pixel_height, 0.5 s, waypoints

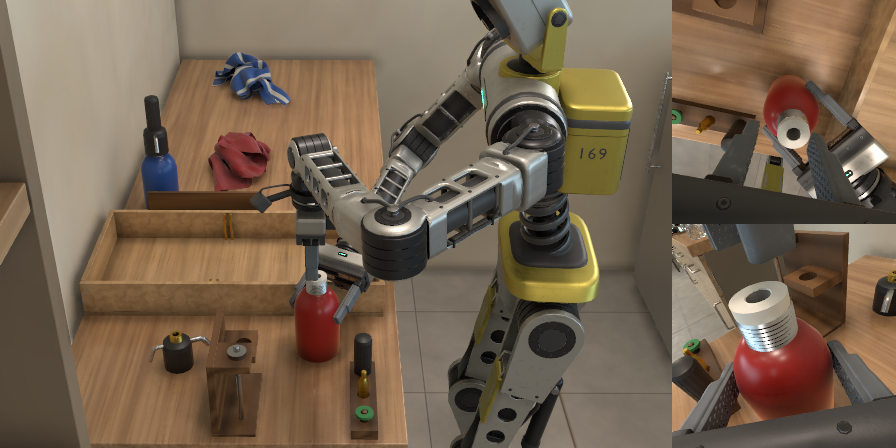R -31 976 1303, -47 36 -80, -86 0 50, 79. L -38 874 1290, 0 100 0, 0 0 100, 46. Base. Camera 1070, 0 52 85, 100 0 0

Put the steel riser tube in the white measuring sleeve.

R316306095500502500491 L269278235500500500500 B499500500
